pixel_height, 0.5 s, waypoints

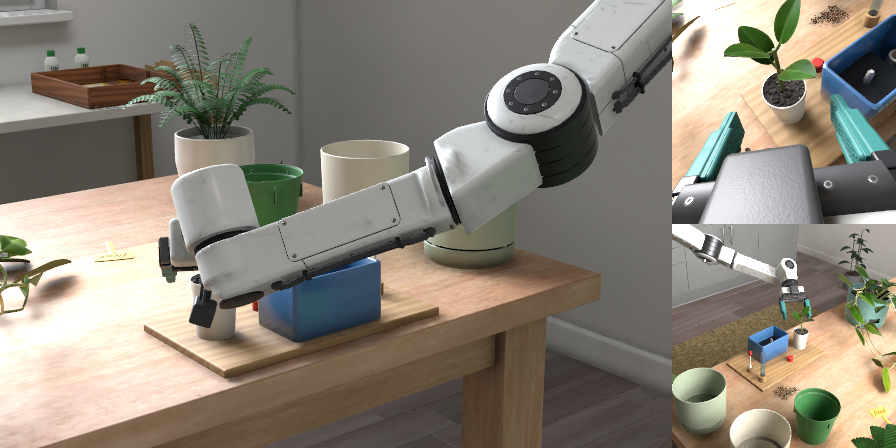R -150 411 1264, -11 55 83, 99 0 14, 90. Camera 532, 0 27 96, 100 1 0

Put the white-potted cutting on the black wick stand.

R212279086500500500490
